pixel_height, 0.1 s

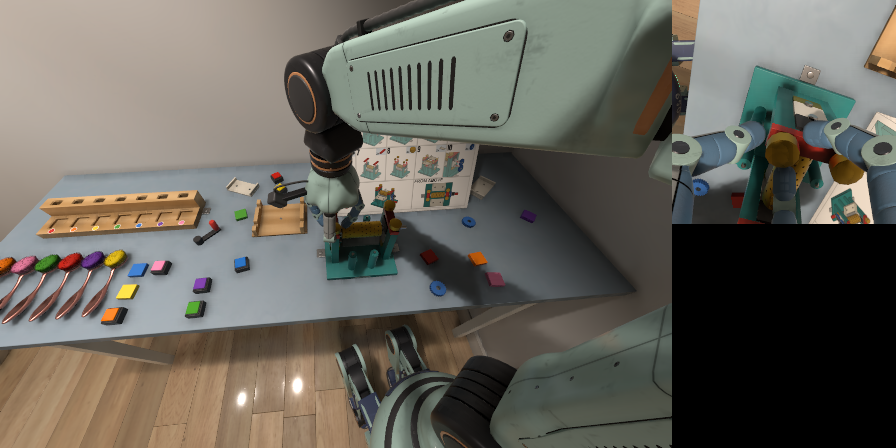R -5 358 264, 1 100 -1, 11 1 99, 33, tips 0 -24 146, 21 12 147, -22 13 147. Base. Camera 507, 0 80 60, 100 0 0

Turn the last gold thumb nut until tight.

R333226149499446500501t500500499i500500500m500500499 B500500500
